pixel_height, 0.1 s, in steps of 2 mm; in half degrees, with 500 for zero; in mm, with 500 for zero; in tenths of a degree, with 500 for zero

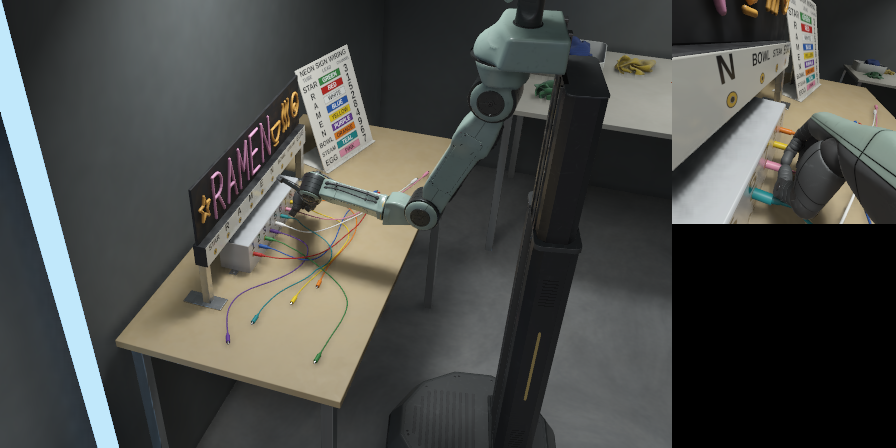R -132 1405 2010, -43 89 15, 38 3 93, 0, tips 22 47 127, 26 64 129, 8 52 84, -13 50 75. Base. Camera 2305, 0 59 81, 100 0 0

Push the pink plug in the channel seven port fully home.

R292210450500500500501t501502499i500500501m500500501r500499501 B500500500
